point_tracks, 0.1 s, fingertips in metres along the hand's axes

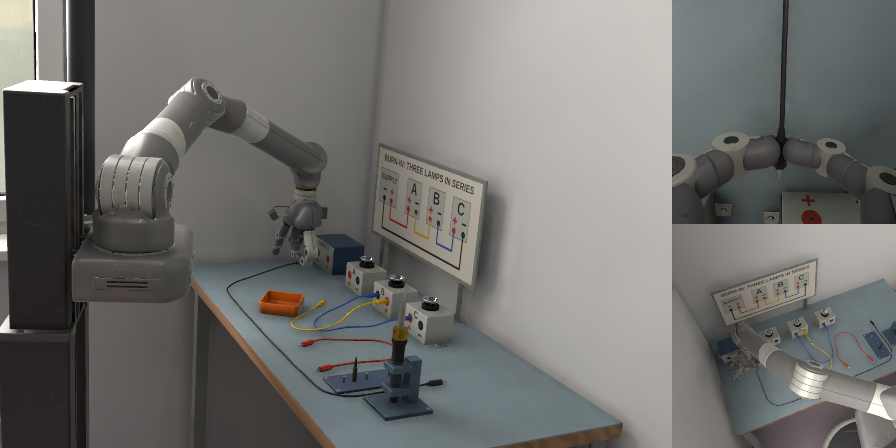R -95 103 2182, -8 96 26, -42 -27 87, 2, tips 0 -16 158, 30 110 169, 0 9 160, -30 110 168. Camera 1487, 7 -97 -24
0: (302.8, 218.3, 2.150)
1: (301.3, 262.5, 2.172)
2: (298.2, 260.0, 2.191)
3 thumb: (0.000, -0.016, 0.158)
4 index: (0.030, 0.110, 0.169)
5 middle: (0.000, 0.009, 0.160)
6 ring: (-0.030, 0.110, 0.168)

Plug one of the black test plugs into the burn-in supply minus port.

0: (302.8, 218.3, 2.150)
1: (301.2, 262.4, 2.173)
2: (298.3, 260.1, 2.190)
3 thumb: (0.000, -0.005, 0.152)
4 index: (0.030, 0.107, 0.170)
5 middle: (0.000, -0.009, 0.149)
6 ring: (-0.030, 0.107, 0.170)
